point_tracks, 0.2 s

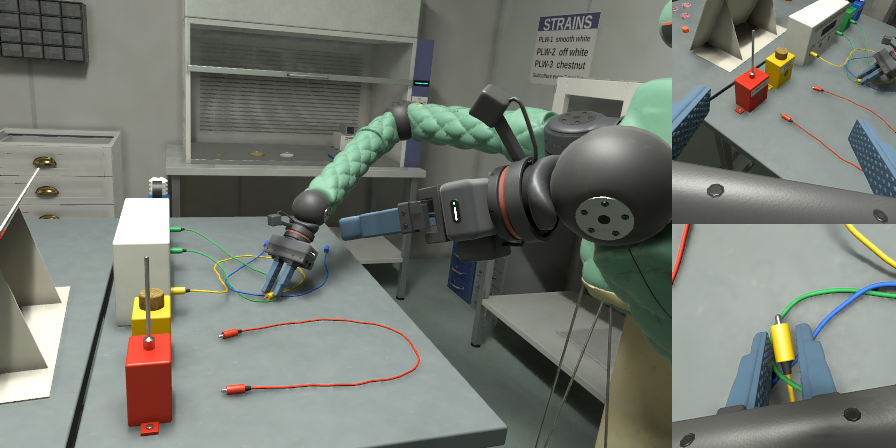R -140 146 1205, -40 87 -29, -83 -21 51, 20. L 56 -2 546, -72 13 68, 68 -9 73, 110. Camera 512, 7 -96 -28
0: (294.6, 241.4, 1.239)
1: (278.6, 291.8, 1.195)
2: (264.6, 286.8, 1.215)
10: (502.8, 203.3, 0.464)
11: (427.6, 216.1, 0.594)
12: (348.4, 227.7, 0.499)

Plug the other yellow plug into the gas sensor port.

0: (294.8, 241.4, 1.239)
1: (275.3, 290.5, 1.200)
2: (268.3, 288.0, 1.210)
10: (503.0, 202.9, 0.464)
11: (427.6, 215.8, 0.594)
12: (348.6, 227.6, 0.499)
